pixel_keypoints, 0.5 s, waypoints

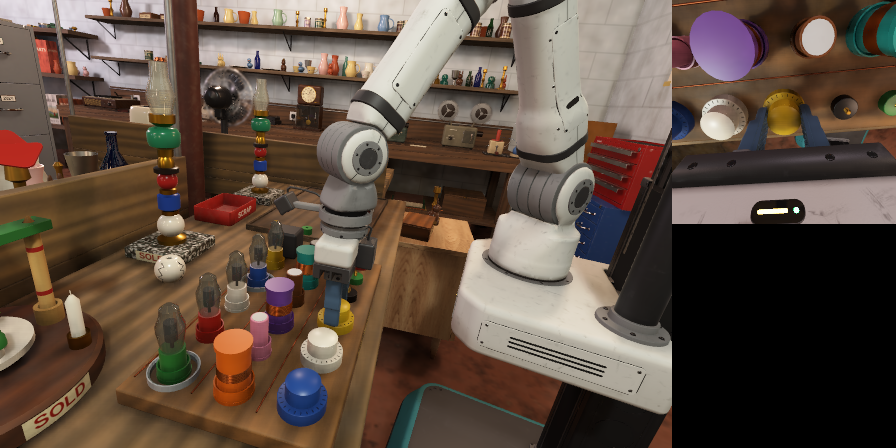R 0 121 503, -9 93 34, 25 -31 92, 36. Camera 340, 9 -93 -35

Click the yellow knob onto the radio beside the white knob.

R507503495493637485505600506
